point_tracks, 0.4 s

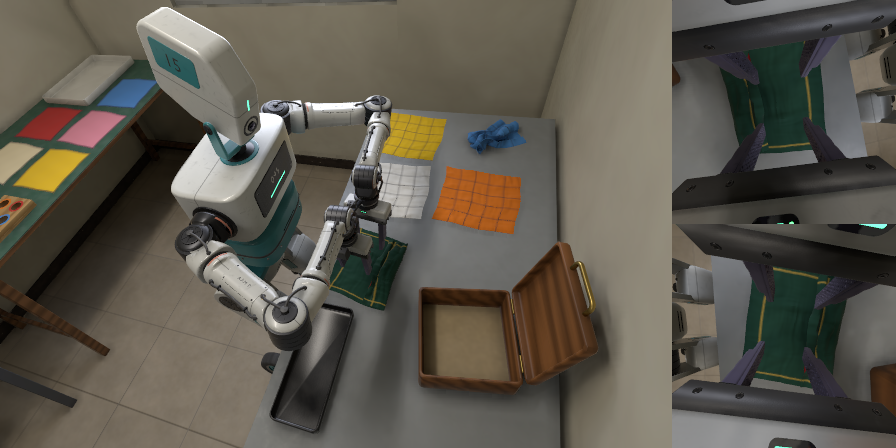R 59 125 1184, 20 54 82, 90 24 -37, 70. L 104 54 1231, 10 69 72, -90 -25 37, 70. Base. Camera 1052, -15 -62 -77
0: (348.0, 245.0, 1.085)
1: (341.1, 260.6, 1.201)
2: (368.9, 269.2, 1.167)
10: (366.8, 213.1, 1.145)
11: (355.2, 236.7, 1.248)
12: (382.2, 244.5, 1.214)
base: (0.000, 0.000, 0.000)

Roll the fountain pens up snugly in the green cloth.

0: (346.7, 242.4, 1.080)
1: (339.9, 258.4, 1.195)
2: (367.8, 267.0, 1.161)
10: (365.3, 211.1, 1.140)
11: (353.7, 234.9, 1.242)
12: (380.8, 242.7, 1.209)
